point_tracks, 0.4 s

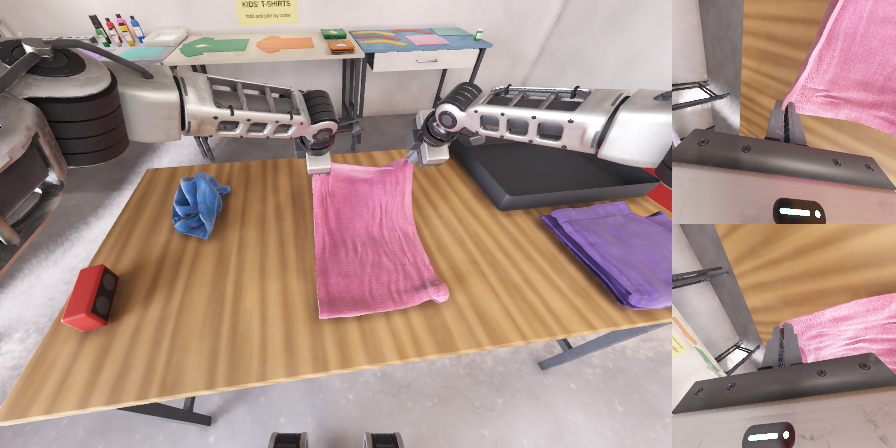R 194 -170 632, -8 13 99, 11 99 -12, 4. L -47 -146 611, -8 14 99, 11 99 -13, 3. Base. Head 0 48. Camera 516, 0 -67 -74
0: (434.1, 132.3, 0.514)
1: (411.1, 151.2, 0.634)
2: (412.5, 160.2, 0.631)
10: (315.8, 140.5, 0.492)
11: (316.3, 167.7, 0.609)
12: (315.3, 158.6, 0.612)
base: (0.000, 0.000, 0.000)
head: (0.001, 0.839)

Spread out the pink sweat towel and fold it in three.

0: (430.7, 132.1, 0.523)
1: (408.7, 149.6, 0.643)
2: (409.8, 157.4, 0.641)
10: (315.0, 140.2, 0.502)
11: (315.4, 166.0, 0.620)
12: (314.4, 156.2, 0.622)
